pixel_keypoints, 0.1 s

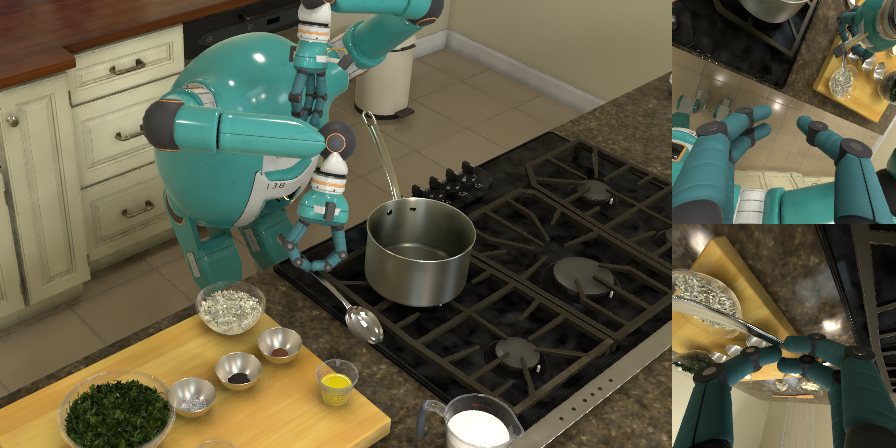R -42 83 1702, -18 97 17, 94 12 31, 0, tips 0 -11 132, 12 8 130, -12 0 127. L -62 -204 1839, -12 97 23, -39 16 -91, 28, tips 0 23 146, 12 -22 147, -12 -22 147. Camera 2108, 6 -81 -58

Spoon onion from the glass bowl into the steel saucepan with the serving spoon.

R480484515463578515474580515t500511491i500491496m500499499 L474247500i500499500m500500500
